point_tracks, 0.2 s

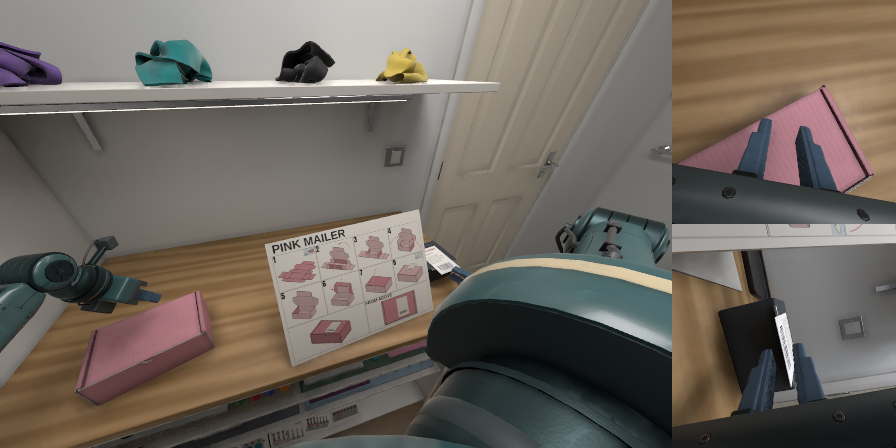R 364 152 679, -57 -42 70, -2 -85 -53, 19. L -449 173 534, 7 46 88, 99 8 -11, 26. Base. Head -37 34. Camera 586, 0 -82 -57
0: (497.9, 299.1, 0.595)
1: (453.4, 277.6, 0.690)
2: (456.7, 268.2, 0.669)
10: (95.7, 284.8, 0.428)
11: (155.4, 296.9, 0.531)
12: (138.1, 294.7, 0.536)
base: (0.000, 0.000, 0.000)
head: (-0.649, 0.601)

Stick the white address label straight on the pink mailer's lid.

0: (493.4, 295.9, 0.604)
1: (450.1, 275.1, 0.699)
2: (453.3, 265.8, 0.679)
